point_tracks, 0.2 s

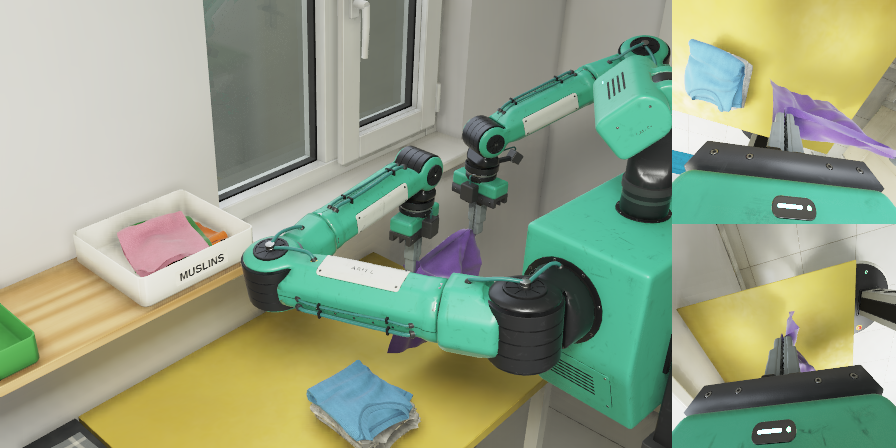R 298 6 1772, -1 87 49, 67 37 -64, 2. L 150 79 1642, -1 87 49, 57 -40 72, 2. Base. Camera 1907, 0 -87 -49
0: (479.9, 175.2, 1.713)
1: (470.7, 223.9, 1.779)
2: (478.9, 227.8, 1.765)
10: (414.4, 209.3, 1.583)
11: (413.8, 260.4, 1.650)
12: (408.2, 265.2, 1.634)
base: (0.000, 0.000, 0.000)

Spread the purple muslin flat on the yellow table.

0: (488.0, 173.6, 1.697)
1: (478.9, 223.1, 1.762)
2: (486.4, 226.6, 1.749)
10: (420.8, 207.6, 1.568)
11: (419.9, 259.0, 1.635)
12: (414.6, 264.6, 1.617)
